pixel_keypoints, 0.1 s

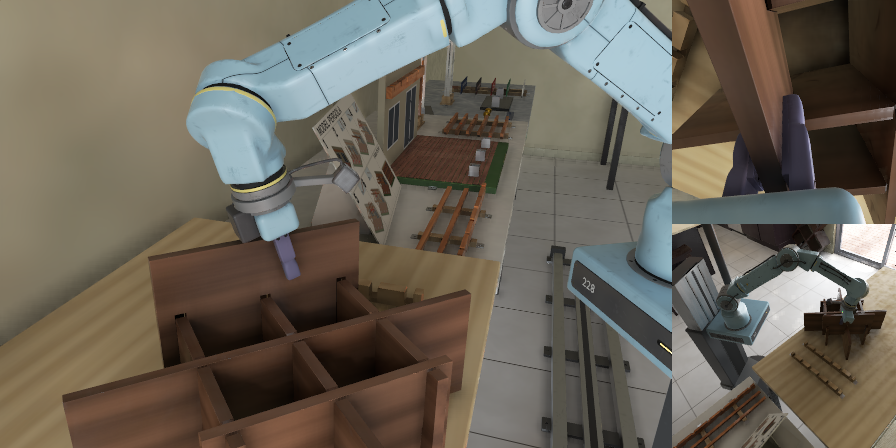R -55 49 675, 24 84 48, 43 35 -83, 11. Base. Camera 482, 0 -92 -39

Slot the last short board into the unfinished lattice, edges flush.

R421439505450567499455578512 B500500500
